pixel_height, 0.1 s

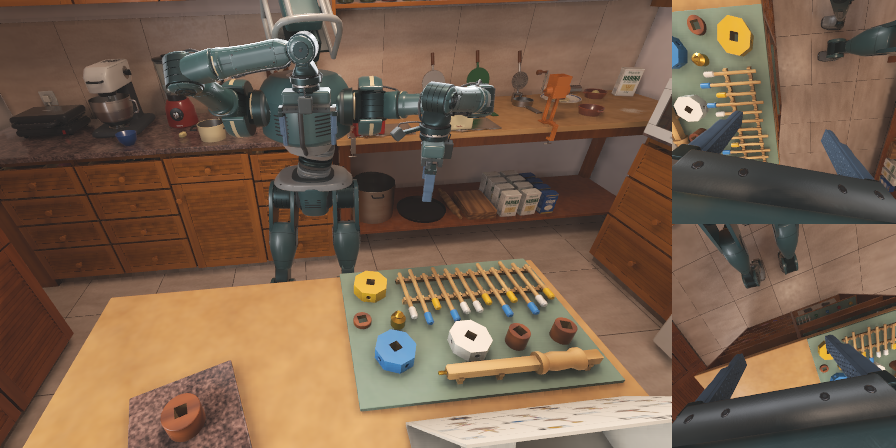R -75 317 846, 0 100 0, 100 0 -3, 110. L 215 412 768, -1 100 0, 20 1 98, 110. Base. Camera 655, -2 56 83, 100 3 0

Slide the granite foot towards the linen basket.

R309139338 L426184243 B502499503
